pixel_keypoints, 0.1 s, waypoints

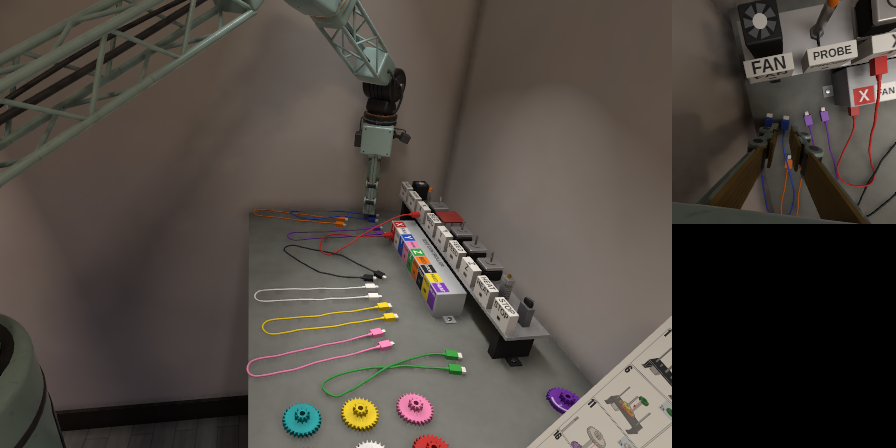R 98 -57 1276, -7 89 45, -15 43 -89, 23. Base. Camera 573, 8 -89 -45

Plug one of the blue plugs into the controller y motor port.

R536423509532477509531485509 B500500500
